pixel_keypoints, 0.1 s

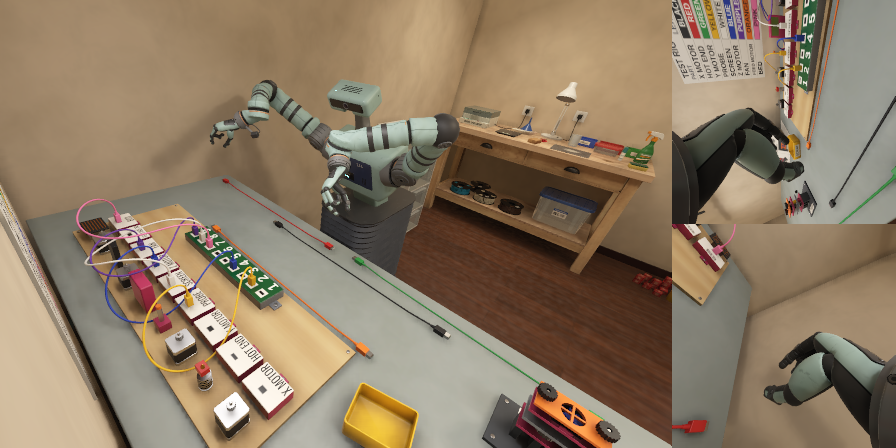R -445 -307 1155, -48 61 63, -85 -15 -51, 18, tips 12 18 105, 13 61 105, 5 37 62. L 15 -37 818, 43 90 -2, 67 -31 67, 18, tips 13 -18 104, 13 -60 105, 5 -36 62. Base. Camera 565, 12 -85 -51

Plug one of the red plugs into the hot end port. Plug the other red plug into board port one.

R391339500386381497379378502t500500500i500500500m500500500 L486418499510475503499482496t500500500i500500500m500500500 B454498499
